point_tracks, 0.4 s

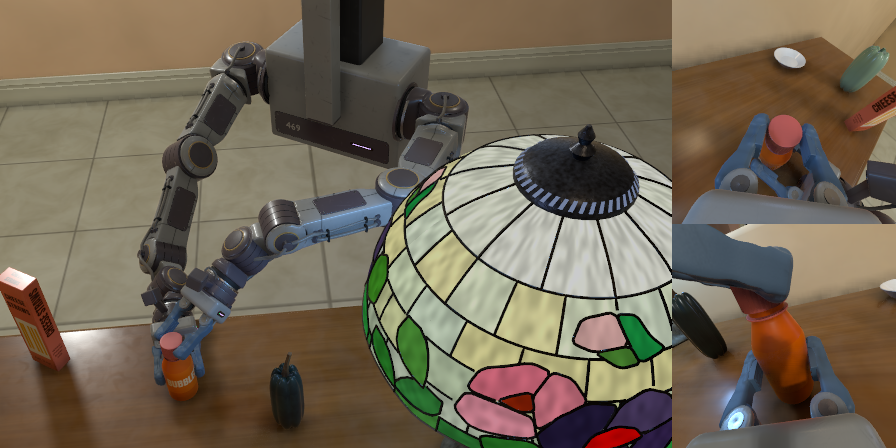R -252 236 1141, 25 69 -68, -97 18 -18, 45. L -249 181 1090, -61 77 -17, -72 -46 52, 33. Base. Camera 983, -1 -74 -67
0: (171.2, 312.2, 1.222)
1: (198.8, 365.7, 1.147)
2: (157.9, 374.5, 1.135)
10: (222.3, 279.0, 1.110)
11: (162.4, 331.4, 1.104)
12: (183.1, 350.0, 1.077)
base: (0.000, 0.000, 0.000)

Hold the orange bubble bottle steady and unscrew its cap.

0: (170.8, 312.0, 1.222)
1: (195.9, 366.4, 1.146)
2: (160.4, 374.0, 1.136)
10: (205.2, 269.5, 1.126)
11: (160.2, 335.1, 1.097)
12: (184.6, 344.6, 1.083)
